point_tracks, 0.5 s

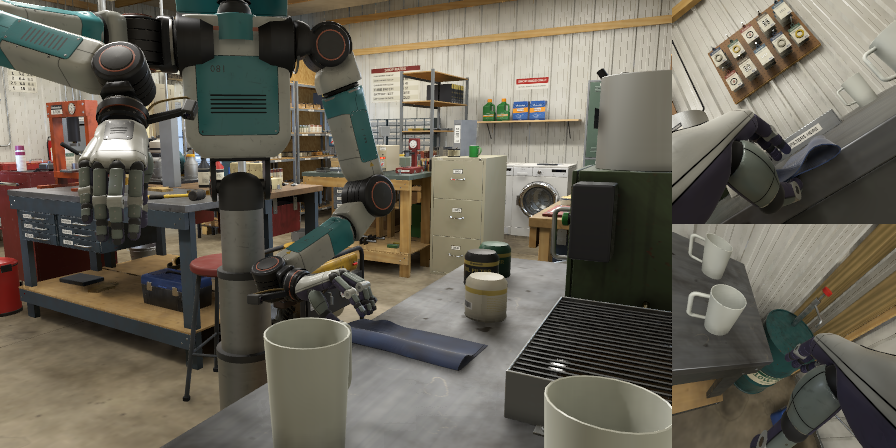R -254 1 676, 1 99 16, 21 16 -96, 93, tips 15 -10 122, 21 103 119, 4 105 123, -13 105 119, -28 101 98. L 32 164 924, 60 68 -43, -51 73 45, 34, tips 15 -23 122, 21 -72 123, 4 -72 123, -12 -73 119, -27 -75 107. Camera 331, -1 -99 -16
0: (127.3, 127.8, 0.656)
1: (140.4, 217.4, 0.730)
2: (127.1, 231.8, 0.621)
3: (0.015, -0.010, 0.122)
4: (0.021, 0.103, 0.119)
5: (0.004, 0.105, 0.123)
6: (-0.013, 0.105, 0.119)
7: (-0.028, 0.101, 0.098)
10: (313.4, 268.3, 0.976)
11: (345.4, 327.9, 0.937)
12: (361.8, 307.5, 0.912)
13: (0.015, -0.023, 0.122)
14: (0.021, -0.072, 0.123)
15: (0.004, -0.072, 0.123)
16: (-0.012, -0.073, 0.119)
17: (-0.027, -0.075, 0.107)

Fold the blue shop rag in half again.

0: (127.2, 127.9, 0.656)
1: (140.4, 217.5, 0.730)
2: (127.0, 231.9, 0.621)
10: (313.2, 268.0, 0.975)
11: (347.1, 325.4, 0.934)
12: (359.8, 309.6, 0.915)
13: (0.016, -0.035, 0.121)
14: (0.022, -0.065, 0.122)
15: (0.004, -0.078, 0.123)
16: (-0.013, -0.081, 0.120)
17: (-0.026, -0.082, 0.106)
